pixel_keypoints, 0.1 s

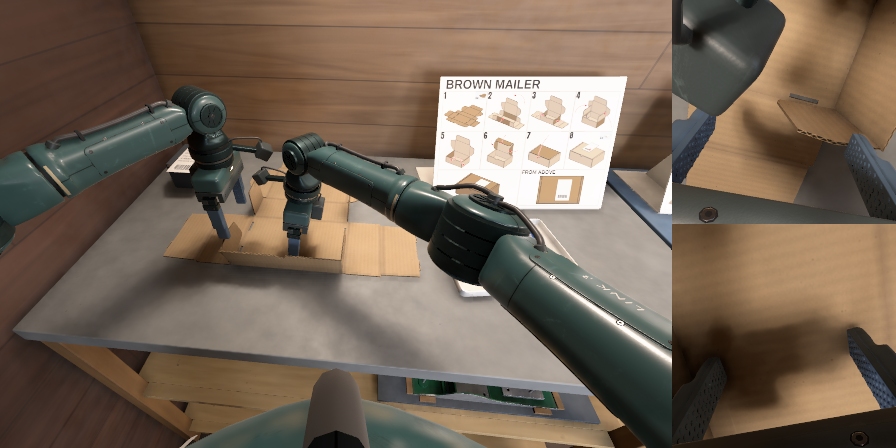R -82 31 643, -14 71 69, 9 -68 73, 90. L -206 -19 590, 1 74 68, -6 68 -73, 95. Base. Head 0 43. Camera 477, 0 -73 -68

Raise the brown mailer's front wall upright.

R465461510456554506467497512 L385405534392508538408457525 B500500500
